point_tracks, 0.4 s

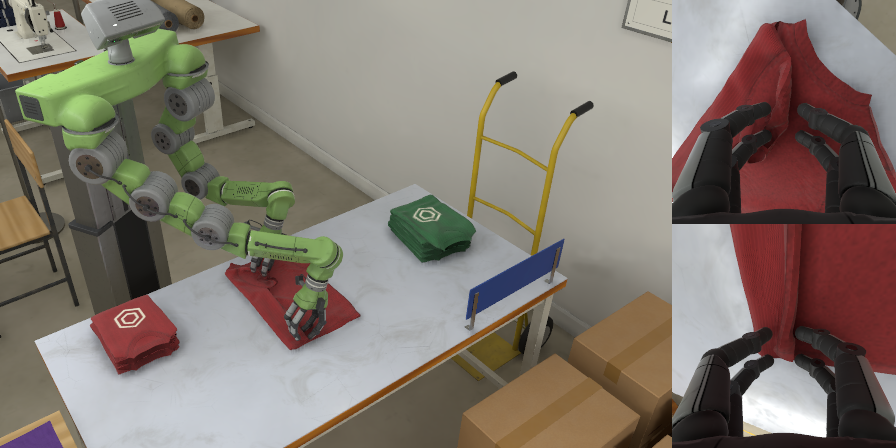R -97 303 1844, -27 89 37, 80 0 60, 25, tips 18 -20 146, 18 21 146, -18 21 146, -18 -21 146. L -235 138 2077, -27 89 37, 20 -33 92, 29, tips 19 22 146, 18 -22 147, -18 -23 147, -18 22 147. Base. Camera 1322, -1 -82 -57
0: (311.5, 294.5, 1.800)
1: (293.7, 331.5, 1.831)
2: (306.9, 329.9, 1.858)
3: (0.018, -0.020, 0.146)
4: (0.018, 0.021, 0.146)
5: (-0.018, 0.021, 0.146)
6: (-0.018, -0.021, 0.146)
10: (269.5, 233.2, 2.033)
11: (263.0, 263.7, 2.100)
12: (258.4, 269.7, 2.055)
13: (0.019, 0.022, 0.146)
14: (0.018, -0.022, 0.147)
15: (-0.018, -0.023, 0.147)
16: (-0.018, 0.022, 0.147)
base: (0.000, 0.000, 0.000)

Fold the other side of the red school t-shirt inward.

0: (315.9, 291.7, 1.805)
1: (298.2, 328.7, 1.836)
2: (311.2, 327.1, 1.863)
6: (-0.018, -0.020, 0.146)
10: (272.4, 230.4, 2.040)
11: (265.7, 260.9, 2.107)
12: (261.2, 266.7, 2.063)
13: (0.019, 0.023, 0.147)
15: (-0.018, -0.022, 0.147)
16: (-0.018, 0.023, 0.147)
